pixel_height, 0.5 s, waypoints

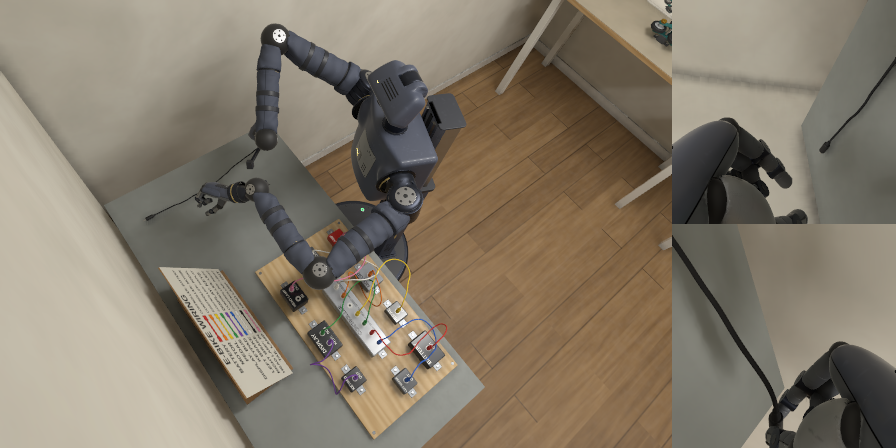R -82 1355 986, 43 83 37, -77 12 63, 0, tips 14 36 124, 16 57 126, 7 44 65, -10 41 58, -20 38 54. L -264 1302 667, -52 75 -40, 73 15 -66, 10, tips 15 -29 124, 15 -65 125, 6 -43 74, -10 -40 66, -22 -39 60. Base. Camera 1448, 11 89 44, 99 -12 0

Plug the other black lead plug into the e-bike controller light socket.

R267131145464481514500t504526489i505476490m500500500r499501500l500500501 L176200098476515510500t500500500i499501500m500500500r500500499l500500500 B500500500
